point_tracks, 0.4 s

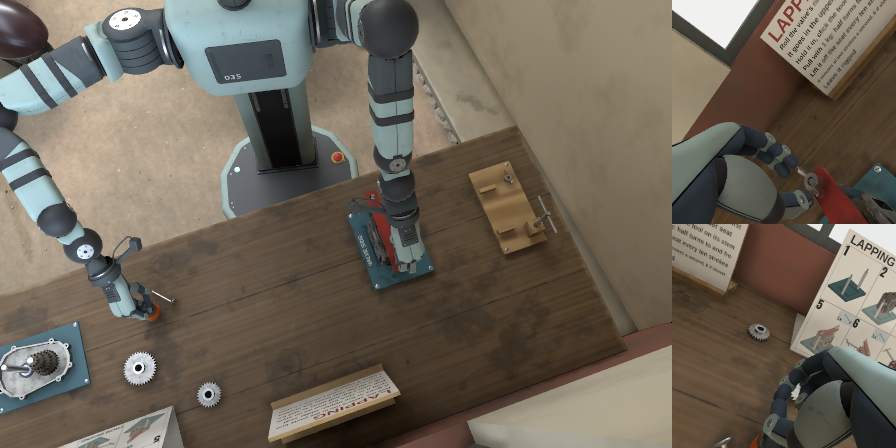R -403 173 1238, 39 24 89, 10 95 -30, 0, tips 14 33 90, 17 42 91, 6 37 57, -8 35 51. L 135 67 1193, 2 30 96, -33 -90 29, 23, tips 13 -22 105, 20 -57 105, 6 -57 105, -8 -34 55. Base. Camera 1335, -2 -31 -95
0: (107.6, 296.3, 1.131)
1: (148.8, 298.6, 1.241)
2: (148.8, 307.7, 1.235)
3: (0.014, 0.033, 0.090)
4: (0.017, 0.042, 0.091)
5: (0.006, 0.037, 0.057)
6: (-0.008, 0.035, 0.051)
10: (405.3, 239.7, 1.079)
11: (396.1, 245.8, 1.199)
12: (403.4, 264.5, 1.187)
13: (0.013, -0.022, 0.105)
14: (0.020, -0.057, 0.105)
15: (0.006, -0.057, 0.105)
16: (-0.008, -0.034, 0.055)
base: (0.000, 0.000, 0.000)

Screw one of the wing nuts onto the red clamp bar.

0: (107.5, 296.5, 1.131)
1: (148.7, 298.8, 1.241)
2: (148.7, 308.0, 1.235)
3: (0.015, 0.036, 0.089)
4: (0.017, 0.040, 0.090)
10: (403.3, 242.4, 1.084)
11: (388.6, 254.3, 1.201)
12: (408.0, 260.7, 1.196)
